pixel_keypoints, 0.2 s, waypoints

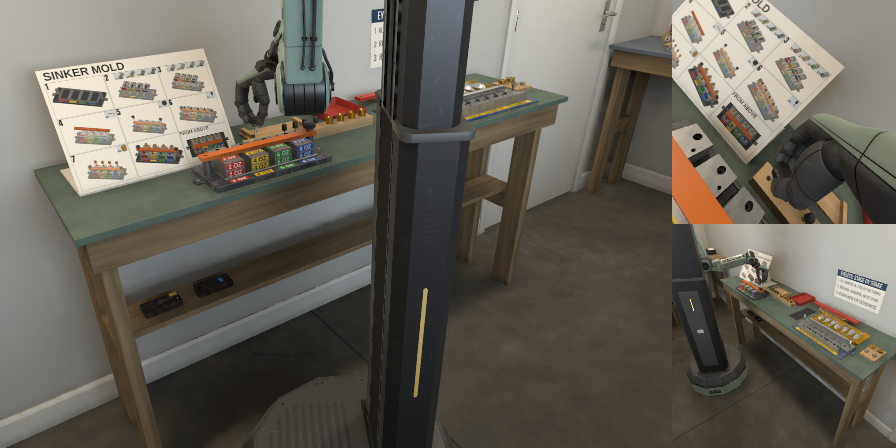R -220 -288 1447, -2 86 51, -78 -33 53, 21, tips 20 37 148, 31 77 150, 7 78 149, -13 49 71. Base. Camera 1420, -1 -87 -49

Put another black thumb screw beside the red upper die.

R410274469417344473410341467t502524492i497487496m501488496r500501498 B500500500
